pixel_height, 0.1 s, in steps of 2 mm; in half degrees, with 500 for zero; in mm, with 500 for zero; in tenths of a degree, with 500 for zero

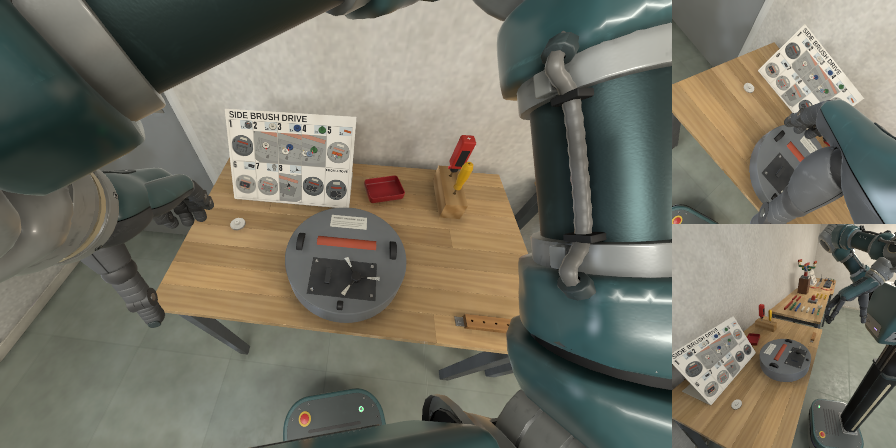R -179 241 130, -1 100 -7, -21 7 97, 96, tips 15 -12 123, 21 106 124, 4 106 125, -13 107 122, -28 104 102. Base. Camera 1493, 0 81 59, 100 0 0

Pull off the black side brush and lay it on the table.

R167255625491490503500
